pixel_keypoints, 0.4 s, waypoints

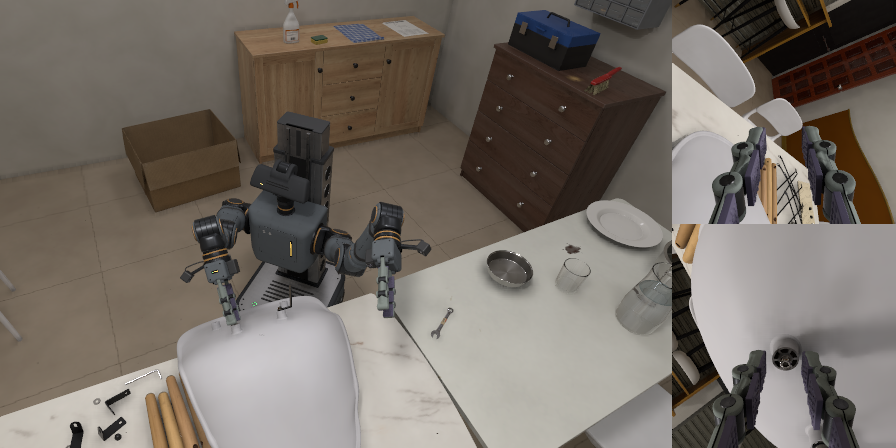R -264 234 1127, 28 96 -2, 3 1 100, 30. L 106 173 938, -8 83 -55, -37 -54 -76, 30. Camera 1091, 6 -74 -67

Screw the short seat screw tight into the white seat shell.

R384567500403633510390637490 L549547500
